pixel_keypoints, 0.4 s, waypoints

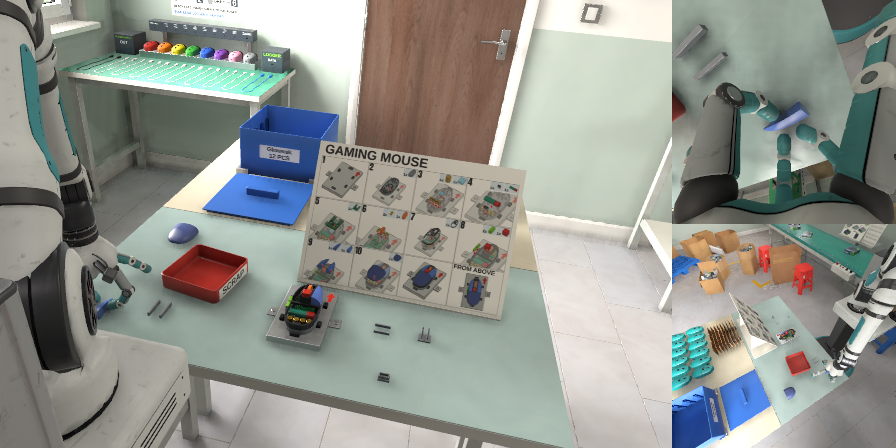R -443 157 979, 2 87 48, -99 -6 14, 30, tips 0 -23 132, 113 -37 129, 13 19 133, -13 18 133, -113 -37 129. Base. Camera 659, 7 -86 -50

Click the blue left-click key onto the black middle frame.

R251545501278626502257623501t500502500i501500499m500500500r501498500l500501500 B500500500
